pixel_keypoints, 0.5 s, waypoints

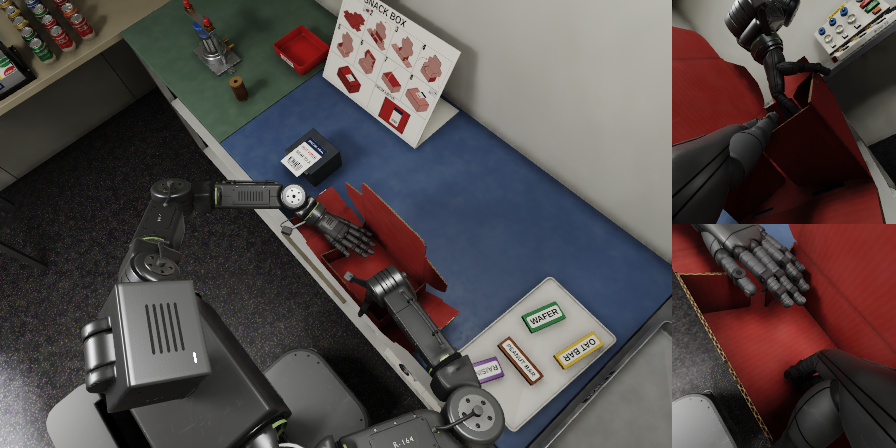R 81 190 1113, -32 68 66, 44 -51 74, 81, tips 13 -7 103, 17 88 105, 3 89 105, -10 90 102, -24 88 86. L 27 69 1205, 42 63 66, -73 -20 65, 22, tips 43 -89 61, 22 -121 81, 4 -127 89, -15 -121 82, -34 -105 69. Base. Camera 1979, -12 -43 -90

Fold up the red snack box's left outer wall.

R551572509523634507537599504t499501500i500502500m500500500r498502500l500500500 L490498506502536508516543504t507504502i501500500m500498497r500500500l501505506 B500500500
